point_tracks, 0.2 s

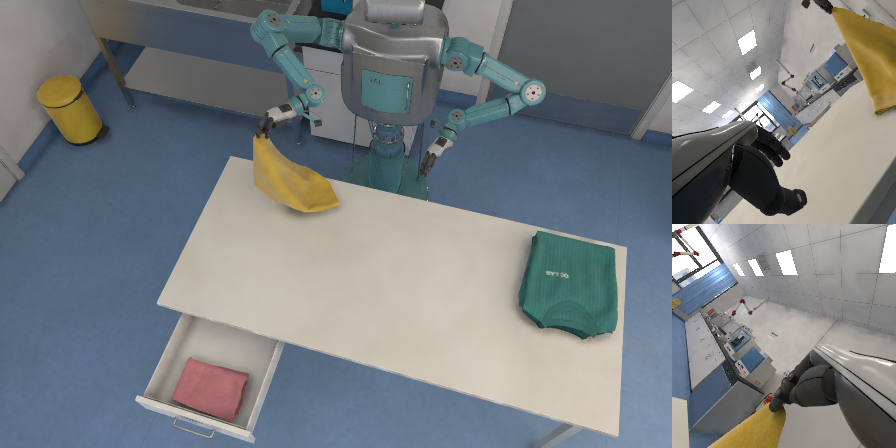R -247 -298 1895, -61 68 40, -59 -5 -81, 0, tips 2 57 119, 19 31 117, 11 59 128. L 342 -202 2122, -28 84 46, 45 -30 84, 45, tips 15 -17 124, 21 -77 125, 4 -77 125. Base. Camera 2678, -3 -52 -85
0: (282.5, 107.8, 1.846)
1: (264.1, 135.3, 1.903)
2: (259.9, 134.2, 1.887)
3: (0.002, 0.057, 0.119)
4: (0.019, 0.031, 0.117)
5: (0.011, 0.059, 0.128)
10: (437.0, 140.7, 2.067)
11: (428.1, 167.6, 2.149)
12: (422.6, 171.5, 2.094)
13: (0.015, -0.017, 0.124)
14: (0.021, -0.077, 0.125)
15: (0.004, -0.077, 0.125)
base: (0.000, 0.000, 0.000)

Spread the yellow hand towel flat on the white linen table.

0: (277.6, 109.7, 1.844)
1: (260.7, 138.5, 1.900)
2: (256.4, 137.4, 1.884)
3: (0.019, 0.081, 0.106)
4: (0.018, 0.028, 0.114)
5: (0.005, 0.039, 0.118)
10: (437.0, 140.6, 2.066)
11: (428.1, 167.6, 2.149)
12: (422.6, 171.4, 2.094)
